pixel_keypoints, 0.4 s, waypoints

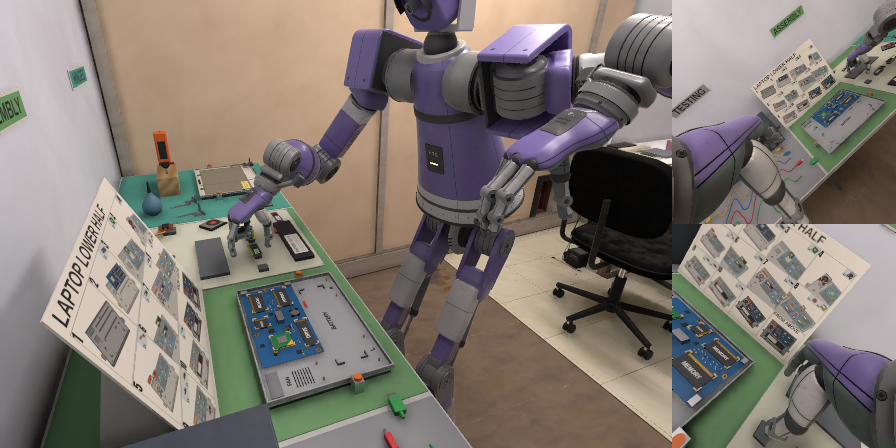R -200 54 942, 2 92 39, -84 23 -48, 46, tips 15 5 124, 15 89 125, 7 44 74, -10 41 66. L 244 -12 520, 1 90 43, 98 -9 17, 96, tips 15 12 123, 21 -106 124, 4 -106 125, -13 -107 122. Base. Camera 528, -1 -90 -43

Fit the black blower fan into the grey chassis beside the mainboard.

R387436624405494625381507615t500500500i500500500m500500500r500500499 L706345500726479500646491500 B500500500
